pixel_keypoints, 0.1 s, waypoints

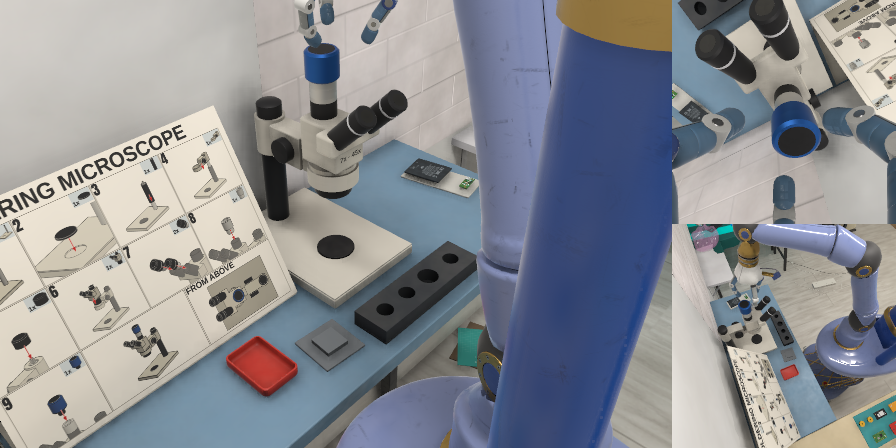R 1 -250 844, -8 76 65, -97 -21 12, 63, tips 0 -40 147, 35 19 146, -34 20 147. Base. Camera 678, -2 -81 -59

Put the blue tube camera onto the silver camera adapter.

R550106451558228470496201461t500500500i500500500m500500500 B500501500
